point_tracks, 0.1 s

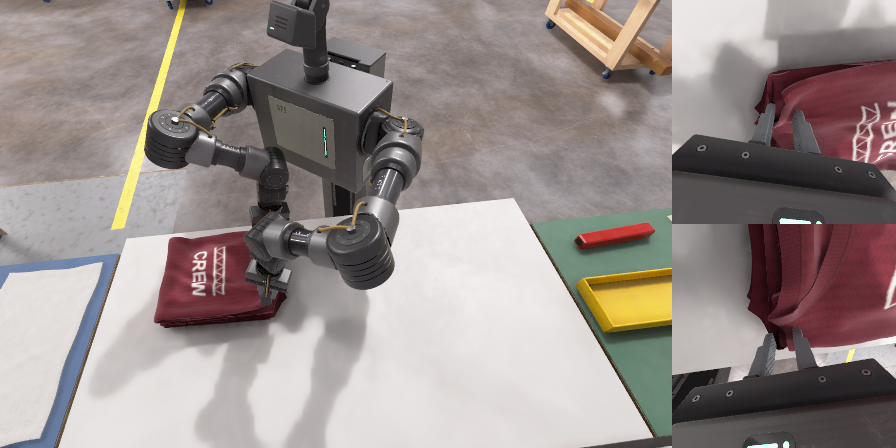R -214 30 1085, -19 60 78, -92 16 -35, 25. L -191 192 959, -19 60 78, -96 -28 -1, 25. Base. Camera 956, -3 -61 -79
0: (268.9, 208.4, 0.992)
1: (274.6, 231.2, 1.093)
2: (260.4, 233.6, 1.077)
10: (268.5, 270.3, 0.866)
11: (259.2, 289.3, 0.958)
12: (274.7, 293.8, 0.959)
base: (0.000, 0.000, 0.000)

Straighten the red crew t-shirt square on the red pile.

0: (268.6, 207.5, 0.993)
1: (276.8, 230.3, 1.095)
2: (260.4, 233.4, 1.078)
10: (268.2, 270.2, 0.865)
11: (259.3, 289.3, 0.959)
12: (277.3, 294.2, 0.958)
